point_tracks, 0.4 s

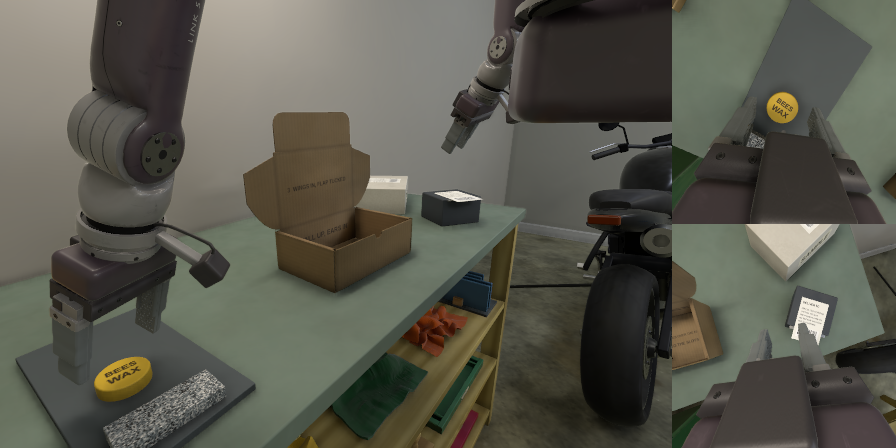R 282 -191 811, -23 64 73, 75 -37 55, 40. L -236 125 363, -31 87 39, 32 -29 90, 75. Base. Camera 285, -2 -96 -30
0: (480.3, 96.9, 0.723)
1: (446.1, 146.0, 0.794)
2: (460.1, 140.0, 0.828)
10: (121.4, 244.7, 0.317)
11: (150.4, 315.8, 0.406)
12: (68.2, 369.5, 0.320)
base: (0.000, 0.000, 0.000)

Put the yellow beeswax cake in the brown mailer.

0: (479.8, 96.9, 0.723)
1: (445.7, 146.0, 0.794)
2: (459.8, 140.0, 0.828)
10: (128.5, 275.8, 0.326)
11: (155.1, 338.6, 0.416)
12: (76.5, 396.8, 0.330)
